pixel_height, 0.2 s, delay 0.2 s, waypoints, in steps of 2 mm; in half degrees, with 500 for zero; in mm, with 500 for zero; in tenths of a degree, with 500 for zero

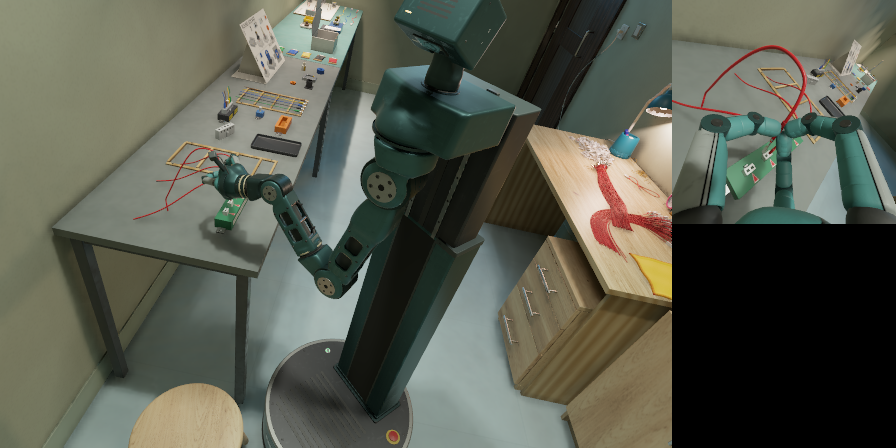R -219 653 978, -45 33 83, 87 -3 49, 4, tips 0 -13 136, 8 5 136, -7 4 136. Base. Camera 1620, 10 62 78, 99 -16 0

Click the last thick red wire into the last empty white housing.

R227184464515504509496t500503499i497498498m503498497 B500500500
